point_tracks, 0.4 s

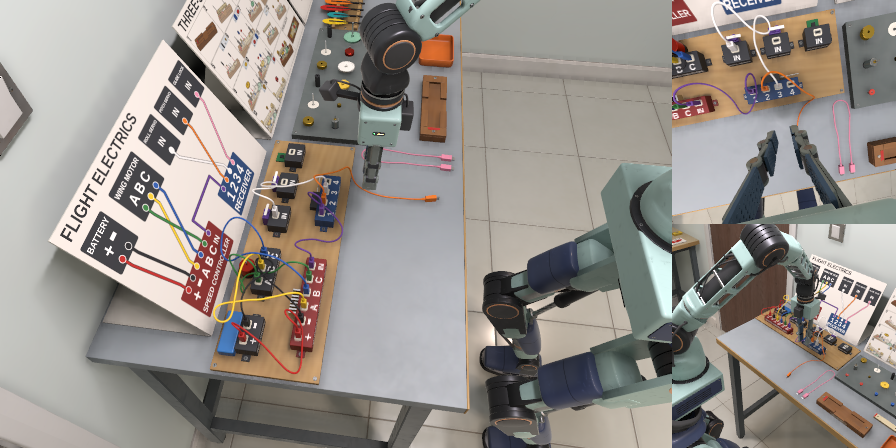R 62 -92 864, -3 53 85, 7 -84 53, 24. Base. Camera 764, -1 -57 -82
0: (376.3, 124.6, 0.762)
1: (369.0, 181.4, 0.852)
2: (369.7, 162.2, 0.876)
base: (0.000, 0.000, 0.000)

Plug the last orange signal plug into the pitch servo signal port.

0: (373.2, 125.6, 0.773)
1: (386.0, 180.9, 0.859)
2: (385.5, 161.7, 0.882)
